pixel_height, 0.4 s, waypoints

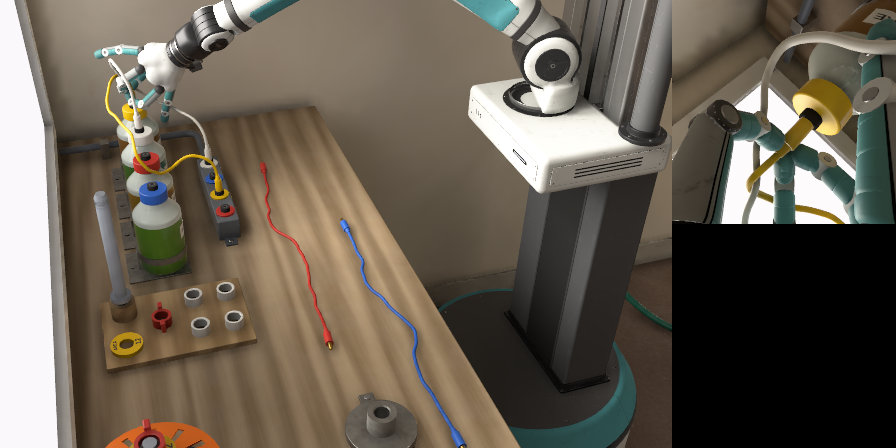R -436 791 1554, -78 61 14, -14 4 -99, 6, tips 0 -13 133, 97 -31 142, 7 10 133, -4 6 130, -89 -29 146. Base. Camera 998, 0 59 81, 100 0 0

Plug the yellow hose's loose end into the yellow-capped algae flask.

R126091207500500500527t500484503i505498496m510513509r492511506l516505506 B500500500
